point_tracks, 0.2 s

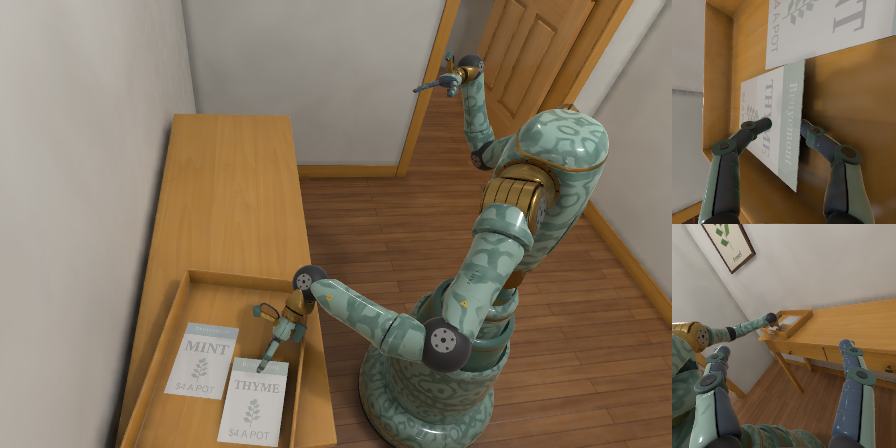R 234 -318 1022, -68 53 -51, -71 -28 65, 83, tips 0 -50 96, 0 49 97. L -135 255 773, -52 86 0, -5 -2 100, 19, tips 0 15 96, 0 -15 97. Camera 779, 12 -68 -72
0: (458.8, 73.4, 1.083)
1: (451.5, 92.5, 0.989)
2: (414.7, 89.1, 1.055)
3: (0.000, -0.050, 0.096)
4: (0.000, 0.049, 0.097)
10: (295.1, 306.9, 0.773)
11: (262.3, 359.7, 0.792)
12: (259.6, 367.4, 0.753)
13: (0.000, 0.015, 0.096)
14: (0.000, -0.015, 0.097)

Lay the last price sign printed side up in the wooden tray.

0: (458.9, 73.4, 1.084)
1: (451.6, 92.5, 0.989)
2: (414.7, 89.0, 1.055)
10: (298.4, 300.6, 0.778)
11: (266.3, 352.5, 0.801)
12: (263.5, 360.8, 0.758)
13: (0.000, 0.018, 0.097)
14: (0.000, -0.019, 0.097)
